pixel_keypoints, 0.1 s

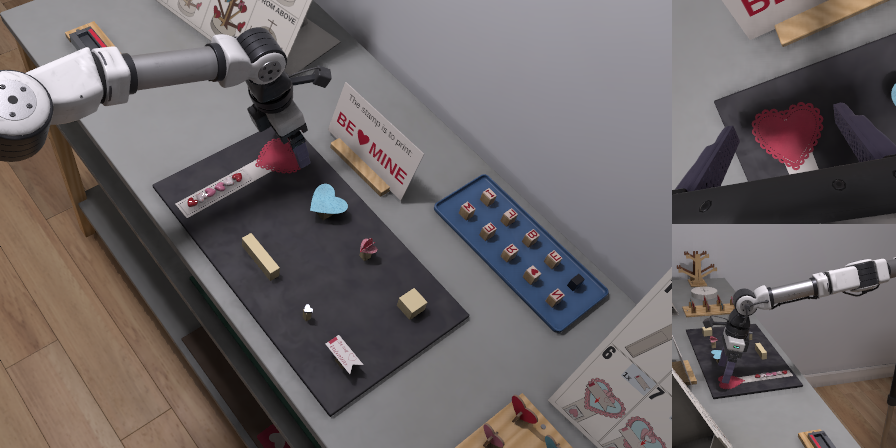R -83 -147 1297, 14 45 88, 51 73 -45, 96. Base. Camera 1040, 9 -56 -82

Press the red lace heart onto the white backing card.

R436312499435340499467408499
